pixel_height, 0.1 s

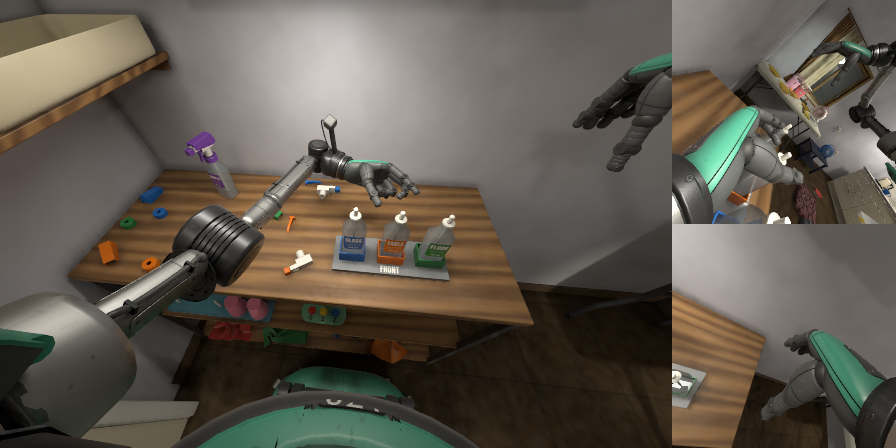R 396 190 310, 0 100 0, 28 0 96, 96, tips 15 -12 123, 21 106 124, 4 106 125, -13 107 122, -28 104 102. L 122 338 345, 39 6 -92, -92 -5 -39, 62, tips 15 -2 126, 18 -94 127, 4 -64 116, -10 -40 66, -21 -39 60. Base. Camera 545, -1 78 62, 100 1 0

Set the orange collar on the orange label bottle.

R599139355t500500500 L394194207500500500534t501514497i506488497m502458509l500500500 B500500500
